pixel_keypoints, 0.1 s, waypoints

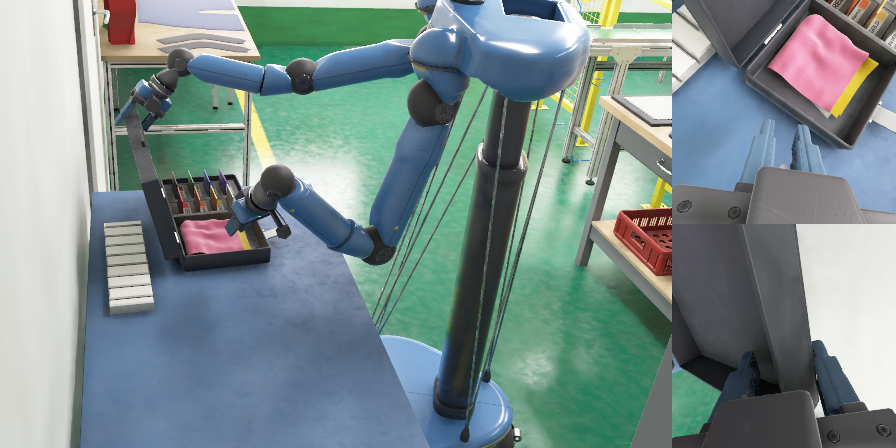R -552 -260 2114, -66 73 19, -68 -48 -56, 52. L -235 7 1854, -49 43 75, 70 -31 64, 20. Base. Camera 1102, 8 -86 -50

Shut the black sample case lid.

R324303501306363500286343502 L421468500 B500500500
